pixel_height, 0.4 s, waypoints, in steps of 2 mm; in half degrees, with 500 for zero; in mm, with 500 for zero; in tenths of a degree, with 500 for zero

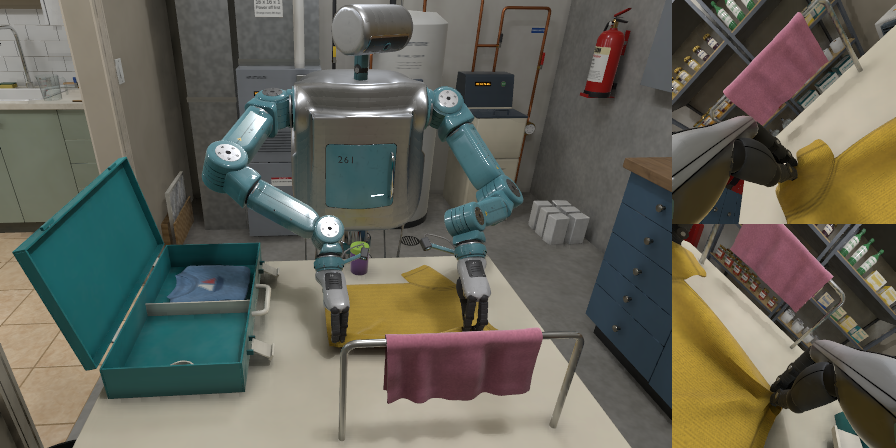R 13 636 744, 2 98 -17, 8 -17 -98, 0, tips 14 38 125, 22 49 125, 6 49 126. L 280 593 727, 2 98 -17, -9 17 98, 0, tips 15 -41 125, 22 -52 126, 4 -50 125. Base. Camera 1477, 1 45 89, 100 -1 0

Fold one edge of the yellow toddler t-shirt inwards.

R337330423491500500500t504536482i496478488m499489494 L462308449500500500500t504465482i496523488m501510494 B499500500
